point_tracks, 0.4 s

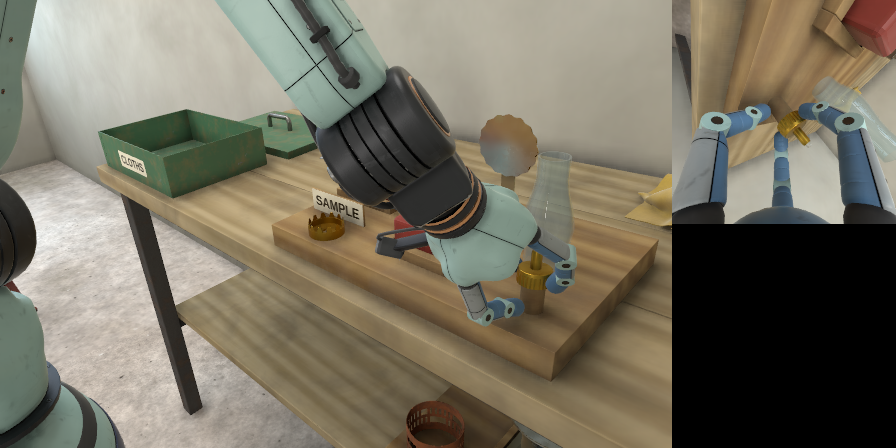R 191 58 512, 62 47 62, 52 -85 12, 37, tips 0 -26 146, 24 14 147, -24 9 148. Base. Camera 370, -8 -89 -44
0: (470.2, 224.8, 0.437)
1: (511.3, 305.0, 0.508)
2: (537.9, 256.5, 0.515)
3: (0.000, -0.026, 0.146)
4: (0.024, 0.014, 0.147)
5: (-0.024, 0.009, 0.148)
base: (0.000, 0.000, 0.000)

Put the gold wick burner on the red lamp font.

0: (501.9, 188.0, 0.439)
1: (511.3, 299.8, 0.499)
2: (544.4, 249.5, 0.523)
3: (0.000, -0.032, 0.146)
4: (0.028, 0.016, 0.147)
5: (-0.029, 0.016, 0.147)
